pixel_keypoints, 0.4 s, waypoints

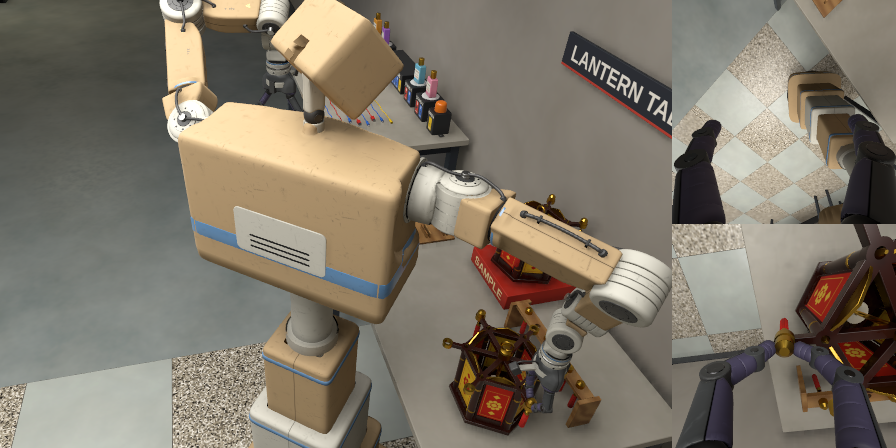R 435 389 1193, -4 78 63, -7 -63 78, 15, tips 0 -16 146, 0 16 146. L -148 -267 1448, -3 79 62, 90 29 -33, 126, tips 0 75 146, 0 -74 147. Base. Camera 1231, 2 -79 -62

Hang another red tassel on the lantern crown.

R710711500699777495691746505t500490500i500510500 L443286500468359500421341500 B500500500
